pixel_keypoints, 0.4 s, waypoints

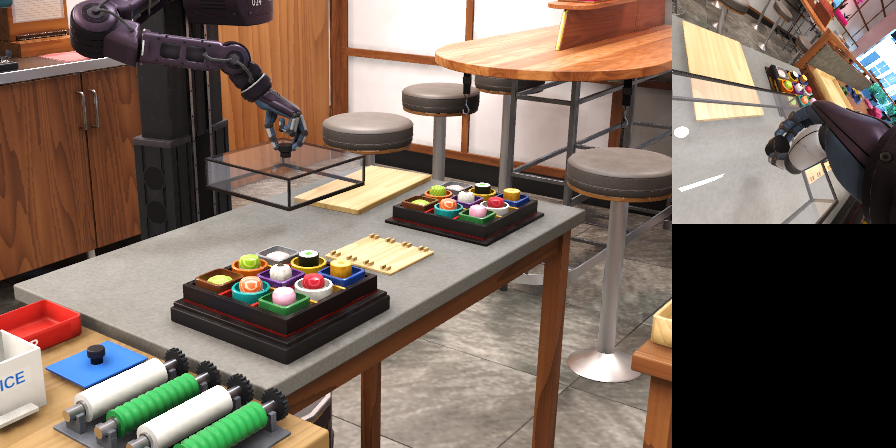R -102 -160 1861, 1 95 32, 100 -4 9, 21, tips 13 23 104, 21 56 105, 5 57 105, -8 34 48, -18 34 44. Base. Camera 607, -1 -95 -32

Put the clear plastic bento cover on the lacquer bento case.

R501290500495378500509378499t503529488i498485495m500486494r500500500l500500500 B500500500
